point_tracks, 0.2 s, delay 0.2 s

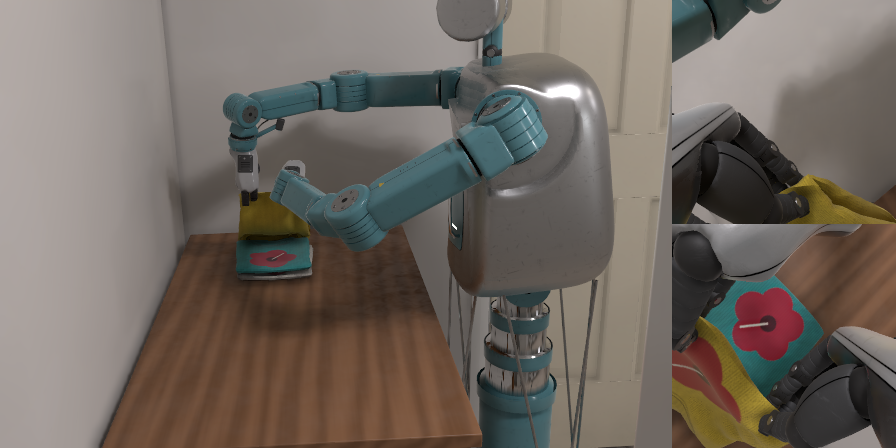R -202 -67 1830, -7 47 88, 3 88 -47, 1, tips 16 35 125, 22 51 125, 5 52 125. L -95 -74 1828, -5 46 88, 3 89 -46, 2, tips 14 -31 124, 21 -48 125, 4 -49 126. Base. Camera 683, -3 -95 -32
0: (248.2, 167.7, 1.724)
1: (249.6, 190.7, 1.835)
2: (249.4, 198.4, 1.825)
3: (0.016, 0.035, 0.125)
4: (0.022, 0.051, 0.125)
5: (0.005, 0.052, 0.125)
10: (295.2, 164.7, 1.722)
11: (294.9, 195.7, 1.823)
12: (294.8, 187.6, 1.834)
13: (0.014, -0.031, 0.124)
14: (0.021, -0.048, 0.125)
15: (0.004, -0.049, 0.126)
base: (0.000, 0.000, 0.000)

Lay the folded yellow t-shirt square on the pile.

0: (246.7, 172.4, 1.697)
1: (249.0, 196.0, 1.807)
2: (248.9, 203.5, 1.798)
3: (0.019, 0.066, 0.111)
4: (0.019, 0.033, 0.117)
5: (0.005, 0.044, 0.121)
10: (293.9, 170.9, 1.695)
11: (294.7, 201.3, 1.798)
12: (294.7, 193.8, 1.807)
13: (0.018, -0.061, 0.112)
14: (0.018, -0.029, 0.115)
15: (0.005, -0.037, 0.119)
